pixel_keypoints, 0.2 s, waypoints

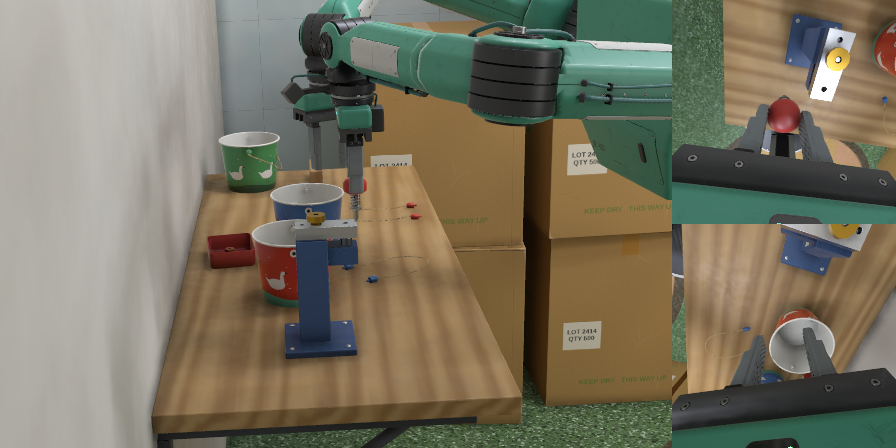R -9 -107 1799, 3 95 31, -88 17 -45, 42. L 29 -65 1620, 4 95 31, -5 -31 95, 34. Base. Camera 734, -3 -95 -31

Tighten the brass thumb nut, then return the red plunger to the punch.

R499283528515383528484391528 L507310526509418523510430529 B500500500
